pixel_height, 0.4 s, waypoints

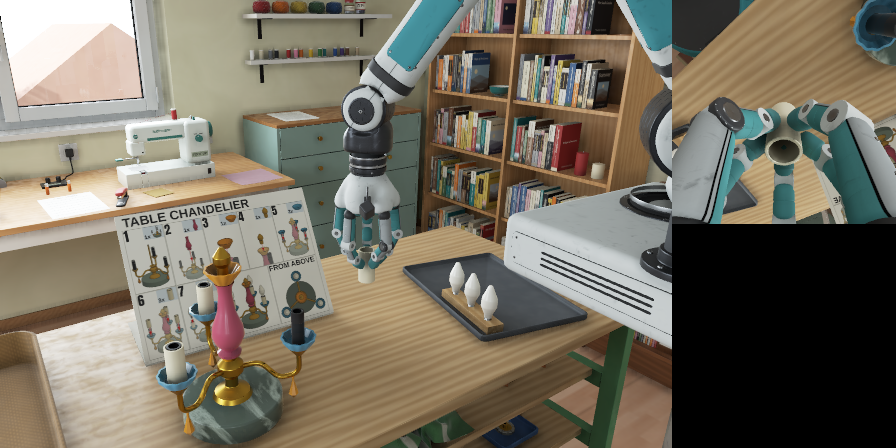R 50 373 862, 0 100 1, -54 0 84, 22, tips 0 -19 145, 18 -6 146, 11 15 146, -11 16 145, -18 -6 146. Base. Camera 628, 0 34 94, 100 1 0

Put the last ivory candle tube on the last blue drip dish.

R314266262499500501486t500511494i484507490m491486491r508485491l516507491 B501500500
